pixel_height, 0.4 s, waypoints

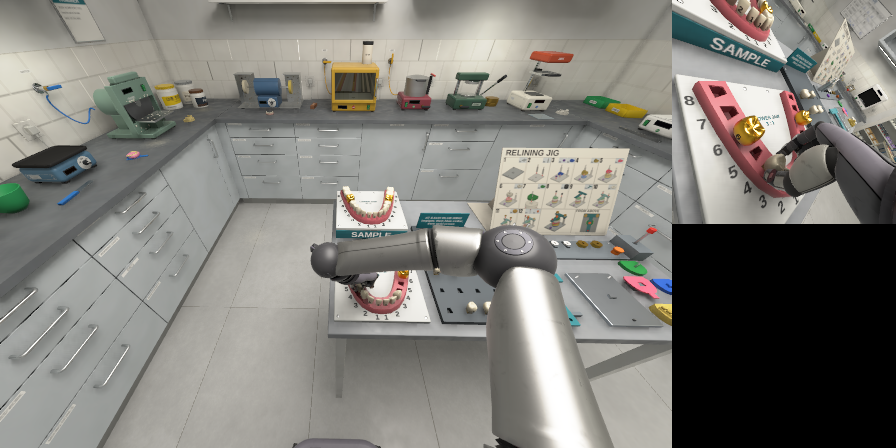R 67 532 337, 0 100 0, 91 0 42, 9, tips 13 24 104, 13 54 105, 6 38 53, -8 36 47. Base. Camera 566, 0 67 74, 100 0 0

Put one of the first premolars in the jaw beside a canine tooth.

R360286030500500500491t500504499i501496499m500500500r500500500
